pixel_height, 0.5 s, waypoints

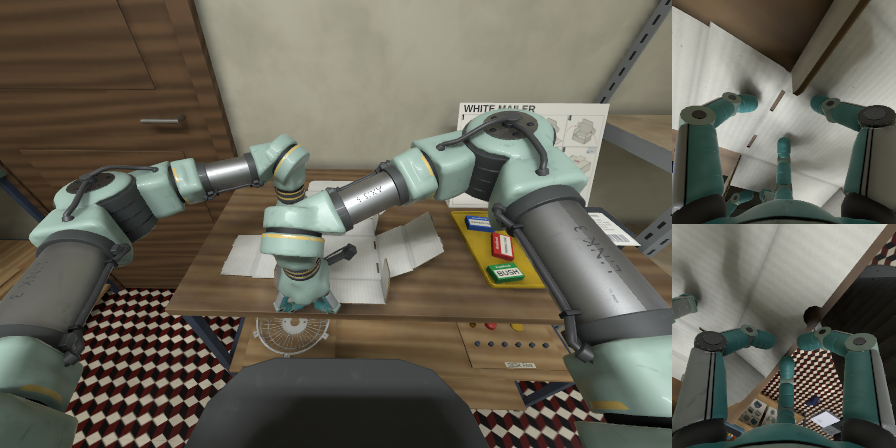R -53 453 279, 0 98 20, -2 20 -98, 27, tips 0 -20 133, 17 15 134, -17 14 134. L -96 460 440, 0 100 1, 51 -1 86, 65, tips 0 41 143, 35 -21 143, -34 -20 143. Base. Head 1 42. Camera 474, 0 66 75, 100 0 0

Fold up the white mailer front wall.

R310276054515500500483t500500500i500491498m500491498 L298249000499501500520t500500500i510501503m489484503 B500500500
